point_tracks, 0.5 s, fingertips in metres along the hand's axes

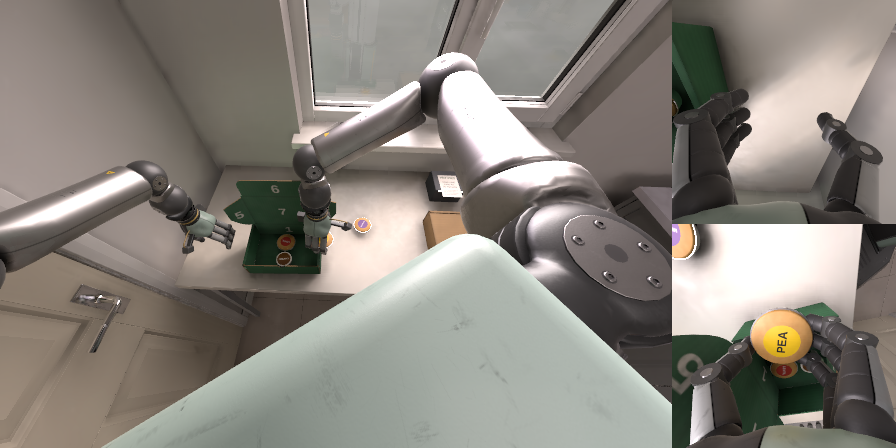R -51 49 725, -1 53 85, -19 83 -52, 56, tips 0 -40 145, 23 31 146, 0 34 147, -23 16 146. L -404 51 749, 1 48 88, -100 -3 2, 79, tips 0 49 145, 23 -48 146, 0 -47 147, -23 -47 147. Base. Head -30 58. Camera 757, 0 -53 -85
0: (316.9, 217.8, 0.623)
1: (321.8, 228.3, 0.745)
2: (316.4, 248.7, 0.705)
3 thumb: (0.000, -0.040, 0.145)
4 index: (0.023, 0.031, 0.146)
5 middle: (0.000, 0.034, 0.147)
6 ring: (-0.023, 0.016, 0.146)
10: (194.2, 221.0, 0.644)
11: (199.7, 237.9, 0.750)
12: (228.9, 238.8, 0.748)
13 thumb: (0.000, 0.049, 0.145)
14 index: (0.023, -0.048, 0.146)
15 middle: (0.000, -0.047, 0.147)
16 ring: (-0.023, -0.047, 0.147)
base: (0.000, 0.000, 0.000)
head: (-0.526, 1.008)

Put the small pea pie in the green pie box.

0: (294.5, 217.0, 0.625)
1: (300.9, 229.2, 0.743)
2: (298.7, 245.8, 0.711)
3 thumb: (0.000, -0.035, 0.144)
4 index: (0.023, 0.026, 0.146)
5 middle: (0.000, 0.032, 0.147)
6 ring: (-0.023, 0.015, 0.146)
10: (194.0, 221.1, 0.644)
11: (199.4, 238.0, 0.750)
12: (228.8, 239.0, 0.748)
15 middle: (0.000, -0.048, 0.147)
16 ring: (-0.023, -0.048, 0.147)
base: (0.000, 0.000, 0.001)
